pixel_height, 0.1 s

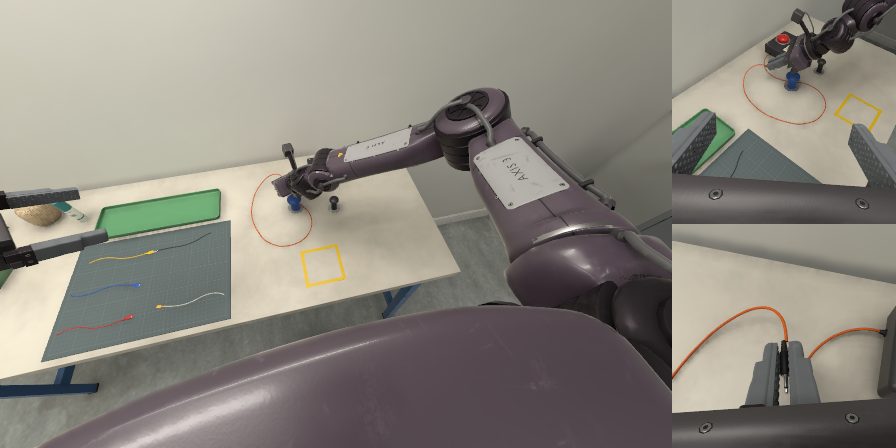R -161 581 533, -45 63 63, 81 0 58, 7. L -400 319 219, 58 50 64, 74 0 -67, 110. Camera 641, 0 84 53, 100 0 0

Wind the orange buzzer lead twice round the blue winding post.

R300180060499507499493 L081214321
